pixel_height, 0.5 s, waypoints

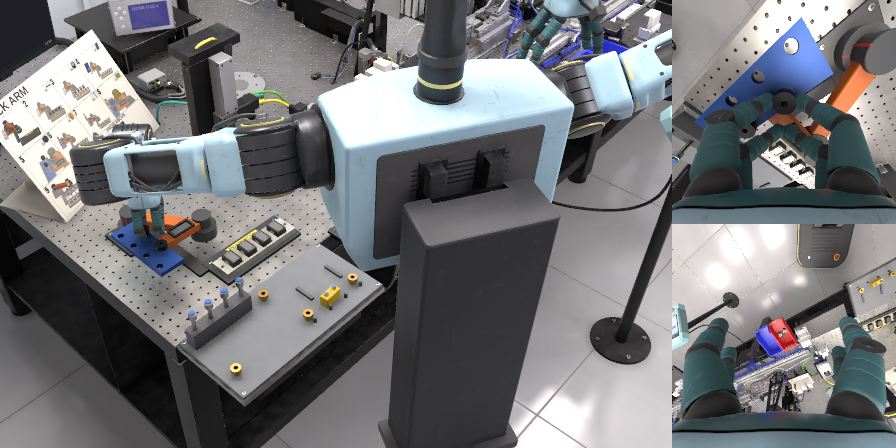R 397 683 1221, 0 100 0, -95 0 -30, 112, tips 19 -66 131, 19 66 131, -19 66 131, -19 -66 131. L -387 1064 1181, 0 100 0, -13 0 99, 18, tips 19 17 131, 19 -17 131, -19 -6 128, -19 6 128. Base. Camera 1180, 0 67 75, 100 0 0

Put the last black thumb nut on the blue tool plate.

R559052496 L144234115500648500485t500489496i500519492m500506497r500494497 B500500500
